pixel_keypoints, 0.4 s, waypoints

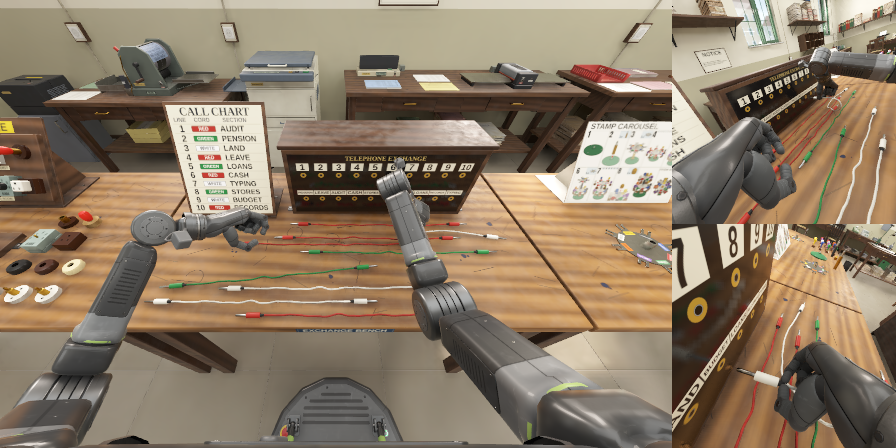R 242 -13 755, -6 41 91, 99 17 -1, 0, tips 17 37 107, 19 53 108, 7 45 62, -10 43 56, -22 42 51. L -194 40 585, 52 57 63, -54 80 -27, 7, tips 18 -31 106, 18 -62 108, 6 -44 74, -10 -40 66, -21 -39 60. Base. Head 0 46. Camera 610, 0 -68 -73

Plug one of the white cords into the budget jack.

R584464510565488510574490511t501507497i501494496m500500501r500500501l500500500 L387481500421529499430513502t500500500i500500501m499500500r500501500l500500500 B500500500 E503498
